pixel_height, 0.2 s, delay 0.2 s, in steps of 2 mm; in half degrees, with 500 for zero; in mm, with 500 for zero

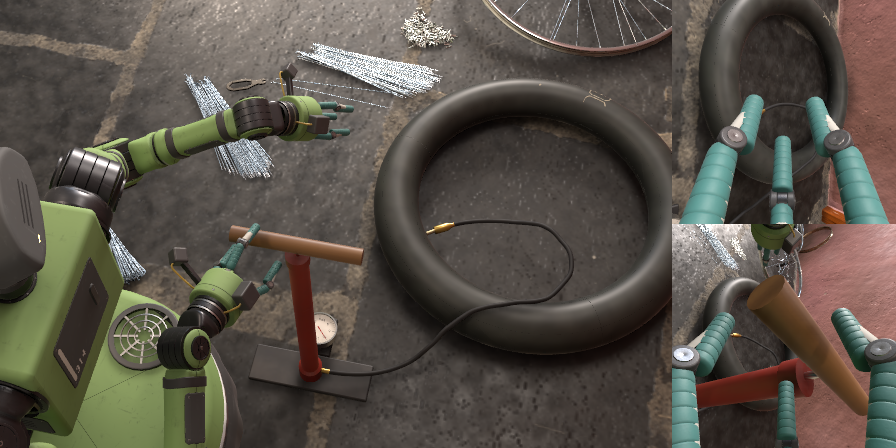R -169 1478 834, 41 24 88, 7 -97 23, 79. L -30 1606 1188, 66 62 43, 52 -79 34, 38. Camera 2007, -2 86 51, 100 2 0

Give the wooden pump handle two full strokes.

R250279265 L340118200
